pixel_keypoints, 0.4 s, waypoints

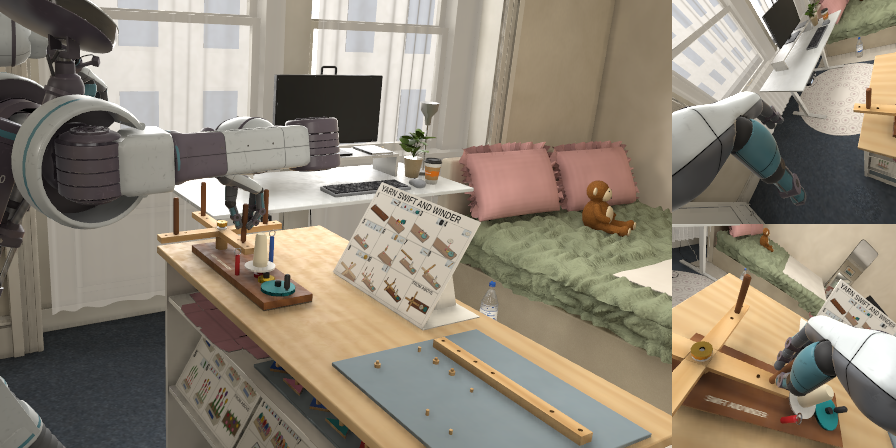R -261 -6 2023, -5 95 30, 90 -8 43, 4, tips 21 45 153, 34 68 154, 9 71 155. L -710 -302 2098, -6 95 29, -19 27 -94, 119, tips 21 14 152, 30 -130 154, 6 -130 154. Base. Camera 755, 7 -95 -29

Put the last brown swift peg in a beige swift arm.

R408438501404500502410499500t500510497i499497499m500494497 L257283500 B500500500
